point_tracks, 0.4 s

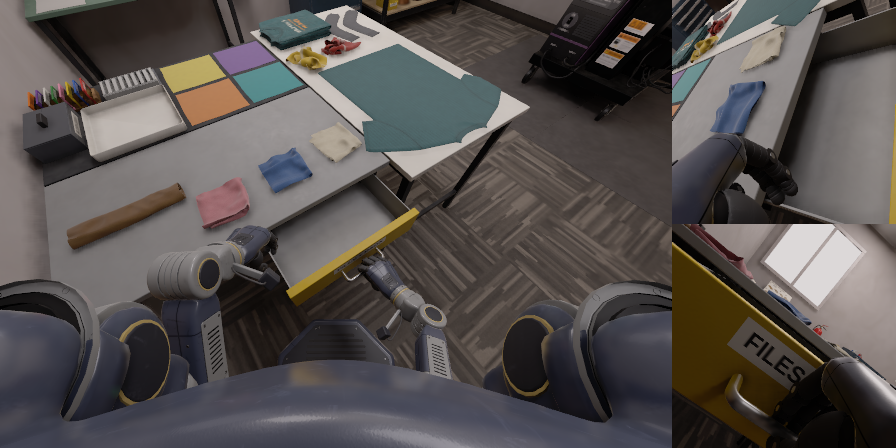R 88 150 732, -33 0 94, -47 -87 -16, 0, tips 16 40 124, 22 54 125, 4 54 125, -12 57 122, -28 55 109. L -166 81 554, 0 50 87, -22 85 -48, 25, tips 15 -27 124, 24 -66 125, 7 -67 125, -10 -40 66, -22 -40 59. Base. Head 0 60. Camera 1370, 0 -50 -87
0: (382.8, 278.9, 0.618)
1: (364.3, 273.0, 0.733)
2: (361.4, 267.8, 0.730)
3: (0.016, 0.040, 0.124)
4: (0.022, 0.054, 0.125)
5: (0.004, 0.054, 0.125)
6: (-0.012, 0.057, 0.122)
7: (-0.028, 0.055, 0.109)
10: (249.6, 233.7, 0.450)
11: (262.3, 265.3, 0.543)
12: (269.2, 248.1, 0.565)
13: (0.015, -0.027, 0.124)
14: (0.024, -0.066, 0.125)
15: (0.007, -0.067, 0.125)
16: (-0.010, -0.040, 0.066)
17: (-0.022, -0.040, 0.059)
base: (0.000, 0.000, 0.000)
head: (0.002, 1.048)

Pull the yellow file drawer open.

0: (386.3, 282.0, 0.613)
1: (366.9, 275.6, 0.727)
2: (364.1, 270.3, 0.724)
3: (0.018, 0.068, 0.111)
4: (0.020, 0.041, 0.119)
5: (0.005, 0.048, 0.122)
6: (-0.012, 0.053, 0.121)
7: (-0.028, 0.052, 0.108)
10: (249.7, 233.8, 0.450)
11: (262.3, 265.4, 0.543)
12: (269.2, 248.1, 0.565)
13: (0.015, -0.026, 0.124)
17: (-0.021, -0.040, 0.059)
head: (0.004, 1.047)
